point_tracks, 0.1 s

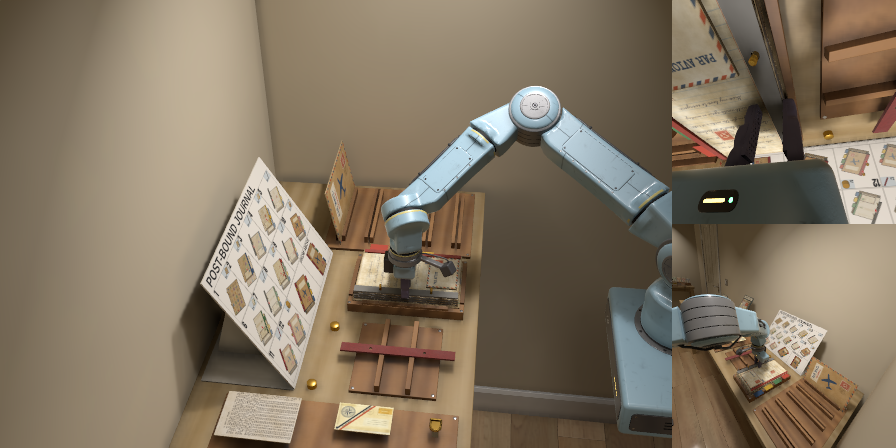R 146 141 1758, 5 80 59, -17 59 -79, 26. Base. Camera 1240, -5 -79 -61
0: (404.2, 245.2, 1.686)
1: (405.5, 282.9, 1.776)
2: (403.2, 297.2, 1.740)
base: (0.000, 0.000, 0.000)

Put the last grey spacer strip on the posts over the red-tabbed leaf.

0: (403.3, 235.5, 1.678)
1: (404.0, 272.8, 1.770)
2: (400.3, 289.5, 1.727)
